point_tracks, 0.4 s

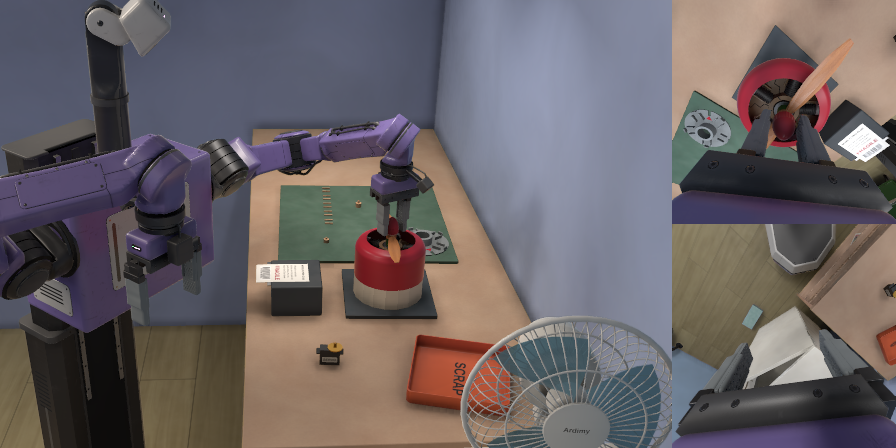R -250 111 1229, -3 89 45, 57 -36 74, 94. L 122 5 1813, -3 89 46, -87 20 -45, 38. Base. Camera 1803, 3 -89 -45
0: (160.5, 226.1, 1.174)
1: (137.0, 315.3, 1.187)
2: (192.9, 282.5, 1.271)
10: (394.7, 175.0, 1.758)
11: (379.7, 228.1, 1.800)
12: (402.1, 222.7, 1.826)
base: (0.000, 0.000, 0.000)

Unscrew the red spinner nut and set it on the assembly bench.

0: (160.4, 226.2, 1.174)
1: (137.0, 315.4, 1.187)
2: (192.9, 282.5, 1.271)
10: (394.6, 175.0, 1.758)
11: (381.9, 226.7, 1.806)
12: (400.0, 224.1, 1.820)
